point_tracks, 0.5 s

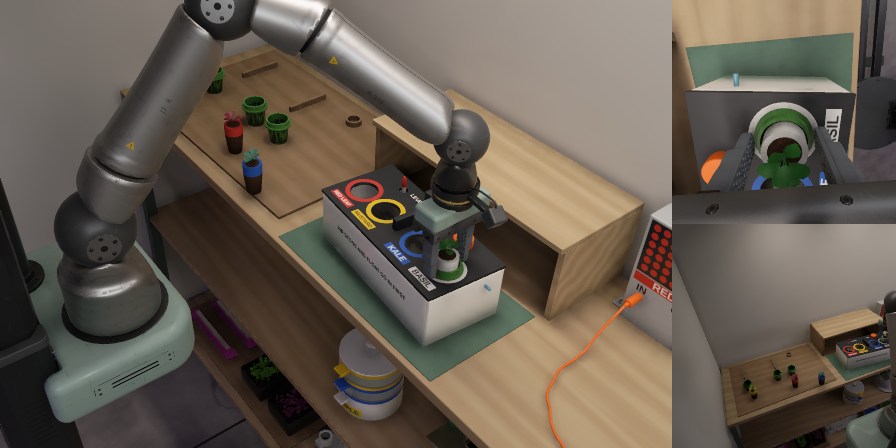R 169 56 1198, 0 78 63, -80 37 -47, 56. Base. Camera 921, 0 -78 -63
0: (452.7, 197.4, 1.123)
1: (462.7, 250.1, 1.216)
2: (426.6, 269.3, 1.181)
base: (0.000, 0.000, 0.000)

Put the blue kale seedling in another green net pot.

0: (453.8, 184.5, 1.109)
1: (463.2, 239.3, 1.201)
2: (428.1, 257.6, 1.167)
